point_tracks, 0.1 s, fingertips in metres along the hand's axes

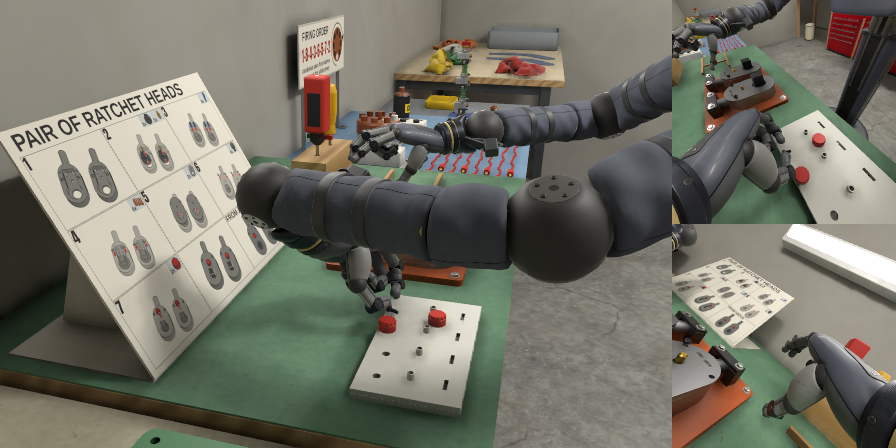R 70 -90 1182, -69 72 11, -69 -60 -41, 87, tips 15 -4 124, 23 97 125, 6 97 125, -10 40 66, -21 39 60. L 71 103 832, 44 89 11, -46 33 -83, 6, tips 18 -32 106, 18 -62 108, 6 -43 74, -10 -41 66, -22 -39 59. Base. Camera 422, 0 -93 -37
0: (421.0, 123.6, 1.169)
1: (393.5, 191.2, 1.204)
2: (353.8, 153.7, 1.161)
3 thumb: (0.015, -0.004, 0.124)
4 index: (0.023, 0.097, 0.125)
5 middle: (0.006, 0.097, 0.125)
6 ring: (-0.010, 0.040, 0.066)
7 little: (-0.021, 0.039, 0.060)
10: (349.2, 219.8, 0.819)
11: (387.3, 309.0, 0.821)
12: (395.3, 300.1, 0.843)
13 thumb: (0.018, -0.032, 0.106)
14 index: (0.018, -0.062, 0.108)
15 middle: (0.006, -0.043, 0.074)
16 ring: (-0.010, -0.041, 0.066)
17 little: (-0.022, -0.039, 0.059)
base: (0.000, 0.000, 0.000)

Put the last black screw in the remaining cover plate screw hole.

0: (421.0, 123.6, 1.169)
1: (393.6, 191.2, 1.204)
2: (353.8, 153.7, 1.160)
4 index: (0.023, 0.098, 0.125)
6 ring: (-0.010, 0.040, 0.065)
10: (349.1, 225.1, 0.823)
11: (387.0, 314.1, 0.823)
12: (395.1, 305.1, 0.845)
13 thumb: (0.018, -0.031, 0.107)
16 ring: (-0.010, -0.041, 0.067)
17 little: (-0.021, -0.039, 0.059)
